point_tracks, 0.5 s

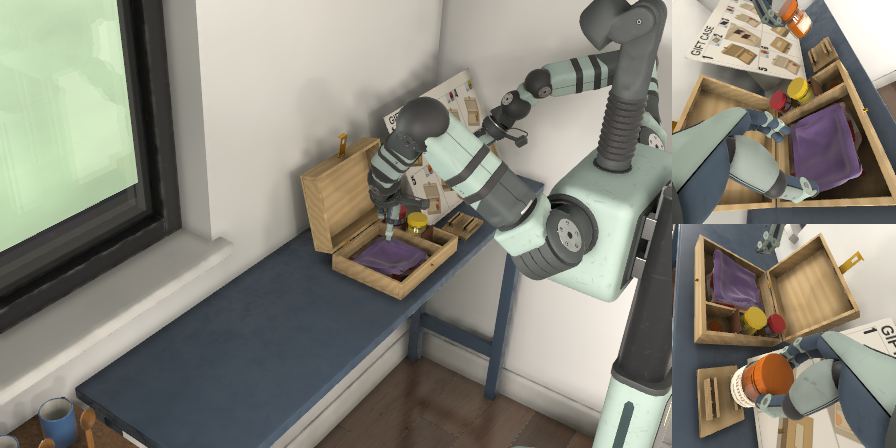R 320 -120 2010, -3 85 53, -100 2 -9, 39, tips 13 13 104, 20 66 105, 4 63 105, -9 36 47. L 120 9 1828, -2 85 52, -15 52 -84, 60, tips 13 -2 105, 20 -75 105, 6 -75 105, -9 -34 55. Base. Camera 1119, 2 -84 -54
0: (472.8, 128.8, 1.947)
1: (478.9, 173.5, 2.013)
2: (455.1, 173.9, 2.008)
3: (0.013, 0.013, 0.104)
4: (0.020, 0.066, 0.105)
5: (0.004, 0.063, 0.105)
6: (-0.009, 0.036, 0.047)
10: (392.7, 179.5, 1.765)
11: (387.8, 236.9, 1.794)
12: (391.1, 218.0, 1.862)
13: (0.013, -0.002, 0.105)
14: (0.020, -0.075, 0.105)
15: (0.006, -0.075, 0.105)
16: (-0.009, -0.034, 0.055)
base: (0.000, 0.000, 0.000)

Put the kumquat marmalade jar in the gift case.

0: (452.4, 148.8, 1.881)
1: (455.9, 193.7, 1.949)
2: (438.2, 195.6, 1.939)
3: (0.014, 0.033, 0.100)
4: (0.019, 0.055, 0.103)
5: (0.005, 0.055, 0.103)
10: (392.4, 179.6, 1.765)
11: (387.6, 237.2, 1.793)
12: (390.9, 218.1, 1.862)
